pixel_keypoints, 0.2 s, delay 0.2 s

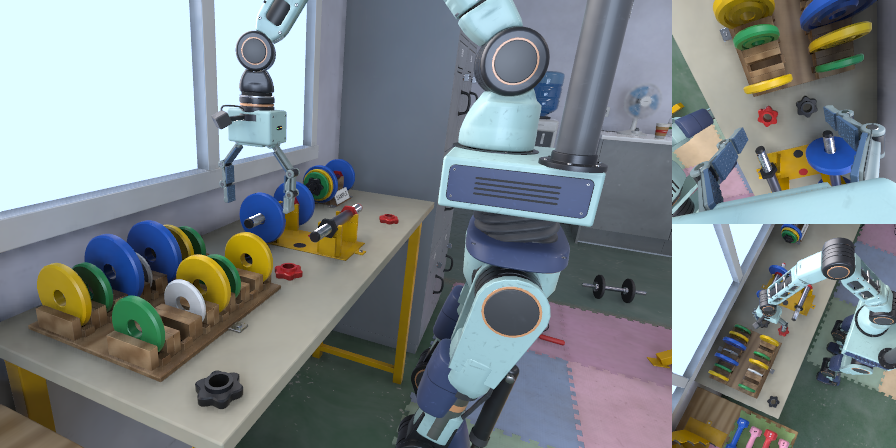R -155 -40 835, -5 95 32, -91 -17 37, 126. Base. Camera 377, 5 -95 -31

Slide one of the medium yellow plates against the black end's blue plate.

R409399424444505425378485429 B500500500
